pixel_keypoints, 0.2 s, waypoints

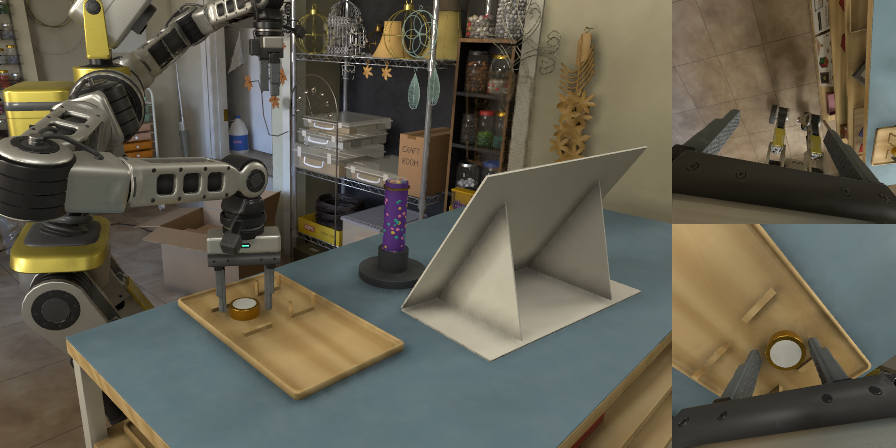R -146 126 910, -3 95 32, -98 3 -18, 62. L -162 -330 1368, -2 95 32, 31 31 -90, 110. Base. Camera 441, 2 -95 -32

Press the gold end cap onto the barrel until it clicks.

R407512501435613501384618501 L432219500 B500500500
